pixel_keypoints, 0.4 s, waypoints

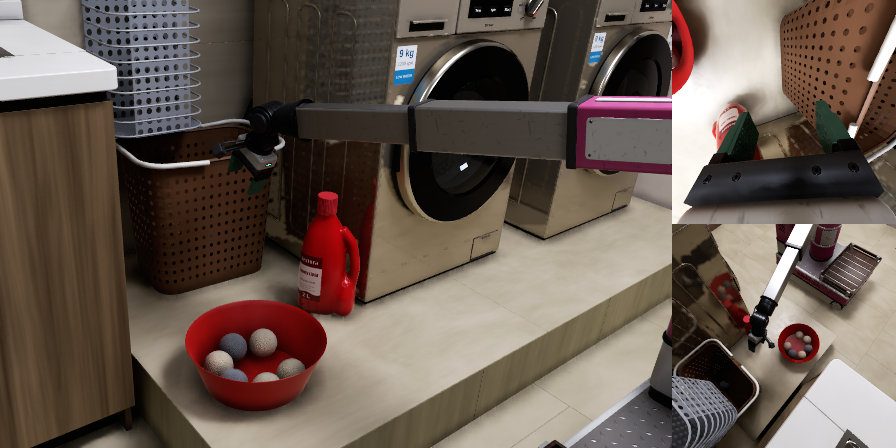R -218 -112 1577, -38 67 64, -62 -70 36, 72. Camera 965, 7 -90 -42

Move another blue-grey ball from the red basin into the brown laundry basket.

R426466454418538459397494457
